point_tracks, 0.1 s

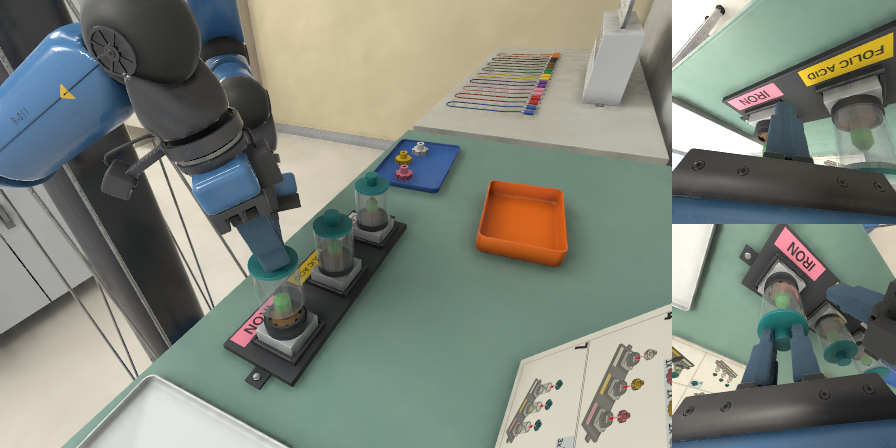R -71 28 393, 29 73 62, -32 -53 78, 20. L -84 56 517, 19 97 15, 95 -22 20, 0. Base. Camera 403, -7 -81 -58
0: (215.7, 156.5, 0.319)
1: (273.6, 259.8, 0.377)
2: (267.0, 238.5, 0.408)
10: (258.0, 179.5, 0.498)
11: (283.5, 259.7, 0.519)
12: (269.9, 263.1, 0.515)
base: (0.000, 0.000, 0.000)

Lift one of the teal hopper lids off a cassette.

0: (210.8, 138.7, 0.309)
1: (269.3, 242.1, 0.375)
2: (265.9, 231.5, 0.391)
